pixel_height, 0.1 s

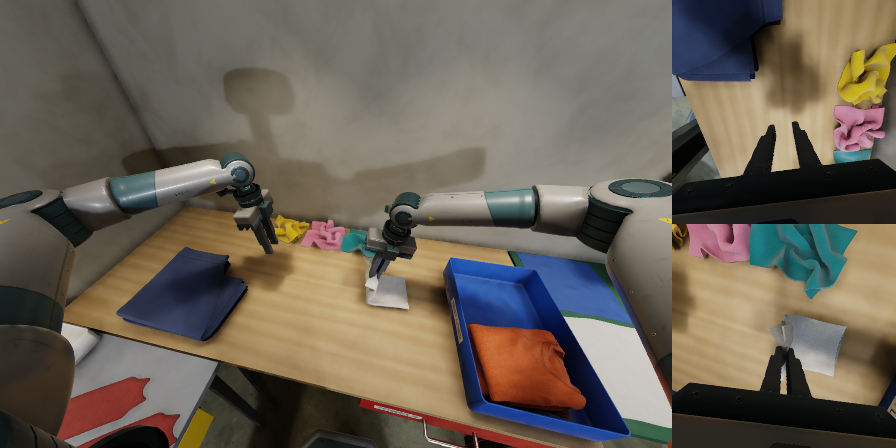R 122 578 431, -18 98 2, 98 18 -11, 9. L -202 509 487, 14 99 -3, 16 0 99, 30. Base. Camera 677, 0 65 76, 100 0 0

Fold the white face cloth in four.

R383275090501500516497 L270244167 B500500500
